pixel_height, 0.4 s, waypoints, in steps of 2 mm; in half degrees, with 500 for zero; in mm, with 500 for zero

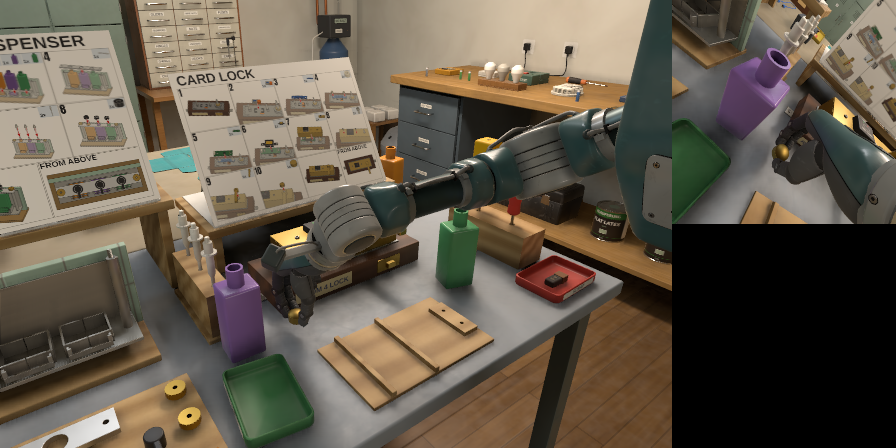R -69 447 603, -1 100 -1, -63 0 77, 19, tips 15 30 124, 24 63 125, 6 64 125, -10 42 57, -22 41 51. Camera 1288, -1 44 90, 100 1 0

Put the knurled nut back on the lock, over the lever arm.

R295313420500500500485t501515495i499492498m500492497r500500500l500500500
